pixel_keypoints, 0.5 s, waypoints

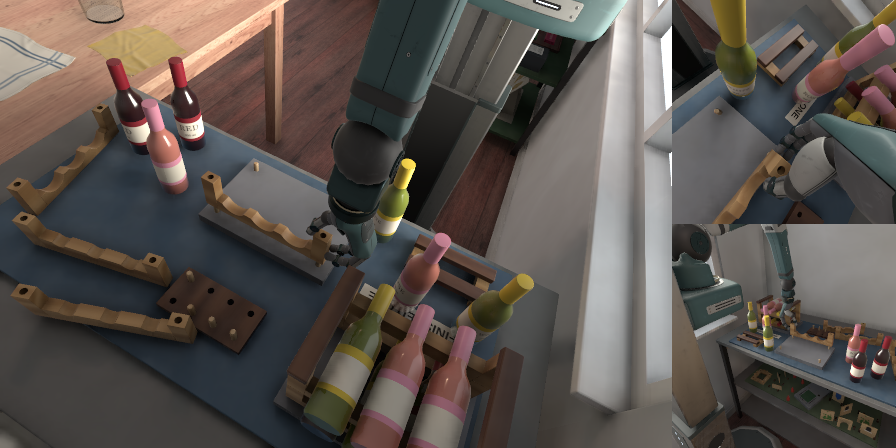R -19 29 616, -63 19 75, 61 71 34, 35, tips 15 21 125, 24 71 126, 6 71 125. Base. Camera 1427, 13 -58 -81

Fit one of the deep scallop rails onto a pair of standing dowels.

R538511514480517516495542508t500503500i500498500m500499500 B500500500
